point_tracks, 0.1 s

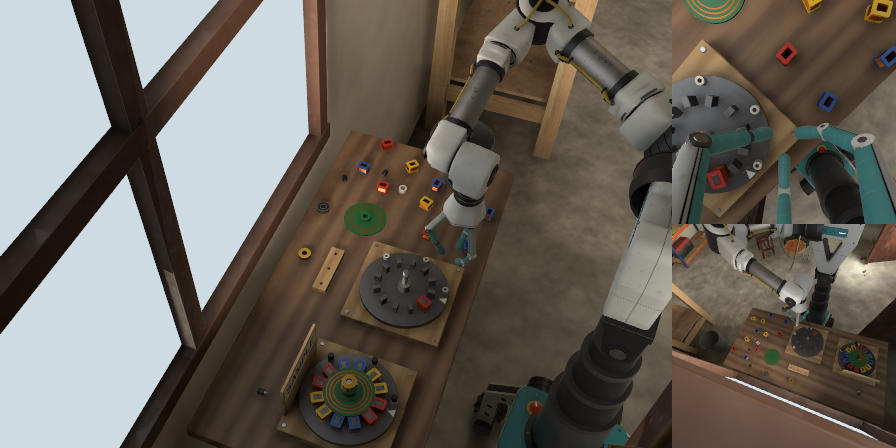R 258 62 1635, -2 58 82, 99 12 -7, 31, tips 0 -22 199, 19 11 199, -19 11 199. Base. Camera 1386, 0 -64 -77
0: (460.7, 219.4, 1.537)
1: (440.6, 249.7, 1.636)
2: (464.0, 252.6, 1.633)
3: (0.000, -0.022, 0.199)
4: (0.019, 0.011, 0.199)
5: (-0.019, 0.011, 0.199)
base: (0.000, 0.000, 0.000)

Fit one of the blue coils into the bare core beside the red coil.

0: (475.0, 203.2, 1.580)
1: (456.4, 237.2, 1.674)
2: (478.1, 231.8, 1.682)
3: (0.000, -0.022, 0.200)
